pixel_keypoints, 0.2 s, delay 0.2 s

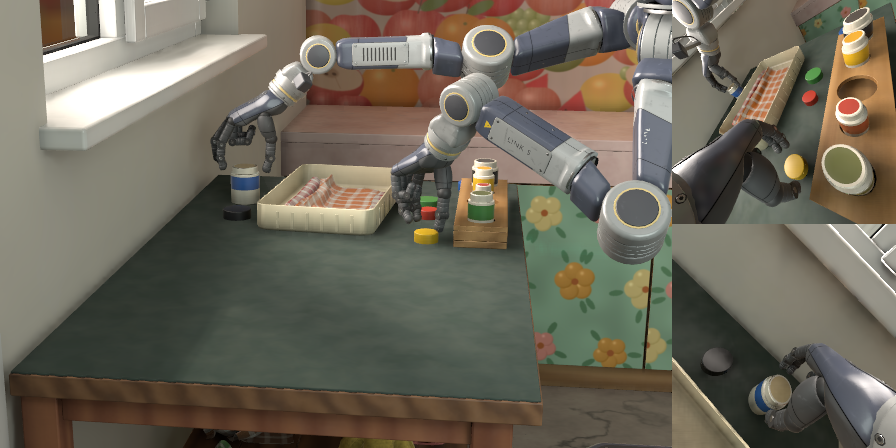R -165 -110 2030, -11 96 25, -99 -8 -10, 63, tips 15 8 125, 24 86 125, 7 86 125, -10 40 66, -21 40 59. L 144 -9 1793, 0 97 26, 56 22 -80, 51, tips 15 -14 124, 24 -79 125, 6 -80 125, -10 -41 66, -21 -39 59. Base. Camera 1278, 0 -97 -26

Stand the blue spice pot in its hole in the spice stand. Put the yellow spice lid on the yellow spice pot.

R415327502433428502385420502t500500500i500500500m500500500r500500500l500500500 L590398503603514502574499504t500500500i500500500m500500500r500500499l500500500 B500500500
